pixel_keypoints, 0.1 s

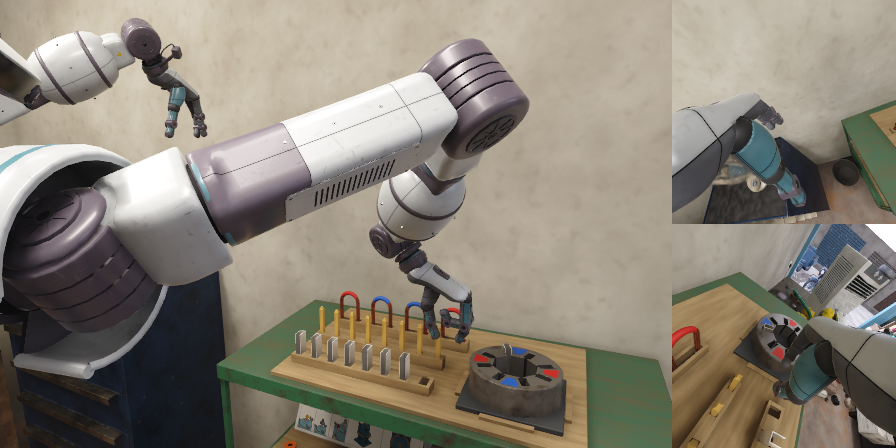R 246 242 994, 3 98 22, 90 7 -42, 16, tips 22 32 153, 23 84 155, 9 55 92. L -414 -256 1239, 3 98 20, -30 20 -93, 119, tips 21 14 152, 30 -130 154, 6 -130 154. Base. Camera 582, -3 -98 -20

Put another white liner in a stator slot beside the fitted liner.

R584589498576663497590667497t500500500i500499500m500500500 L346293499334361500365360500 B500500500
